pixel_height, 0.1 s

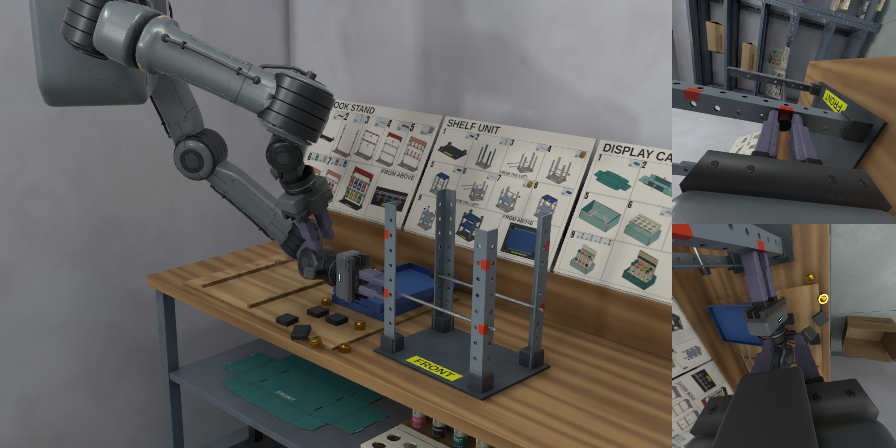R -36 533 1696, 28 92 26, -68 38 -62, 30. L 91 626 1658, 66 0 -75, -2 100 -1, 19. Base. Camera 754, 0 28 96, 100 1 0

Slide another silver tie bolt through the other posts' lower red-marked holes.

R319237221 L385288128500500500515 B500500500
